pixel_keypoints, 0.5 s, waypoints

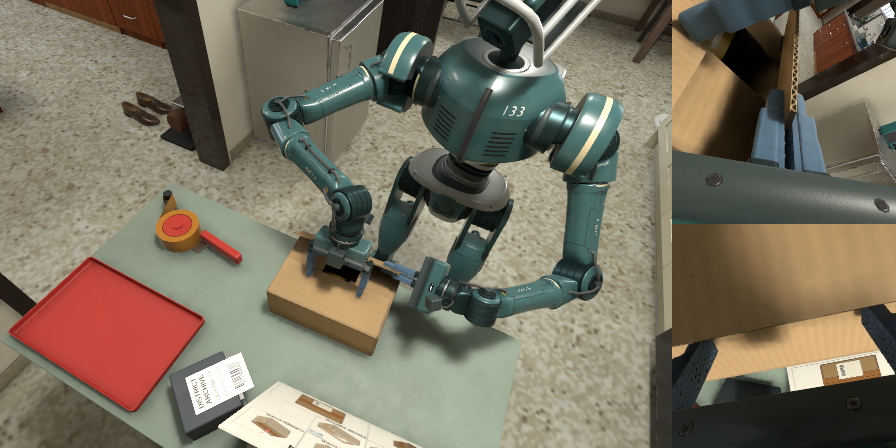R -2 124 873, -16 79 60, 92 34 -20, 110. L 117 97 878, -83 -33 46, 34 -94 -6, 3. Base. Camera 893, 6 -62 -79

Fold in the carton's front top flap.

R506523503472569504525601503 L602595502555549503548580502 B500500500
